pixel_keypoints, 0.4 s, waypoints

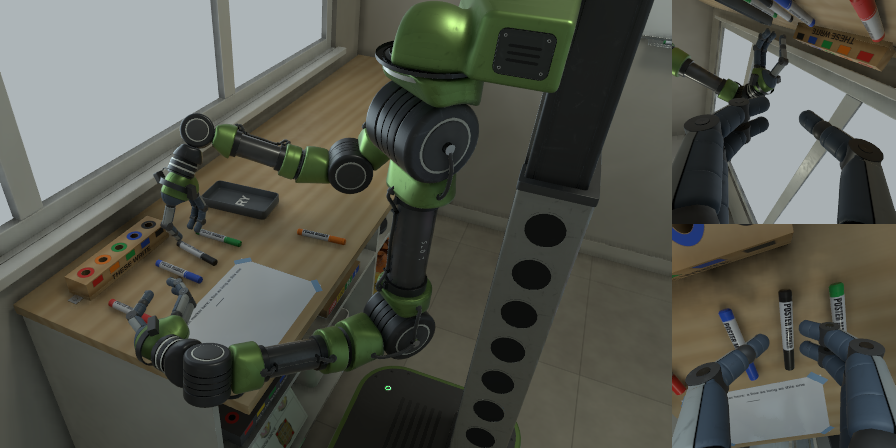R -348 14 1274, -4 82 58, 56 -46 69, 29, tips 0 -24 145, 12 23 146, -12 23 146. L -319 126 1003, -26 -56 79, -94 33 -8, 29, tips 0 24 145, 12 -22 146, -12 -22 146. Base. Camera 1583, 4 -82 -57

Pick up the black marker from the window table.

R348465523344537520362520523t500500500i500500500m500500500 L326673500312609500341594501t500500500i500500500m500500500 B500500500
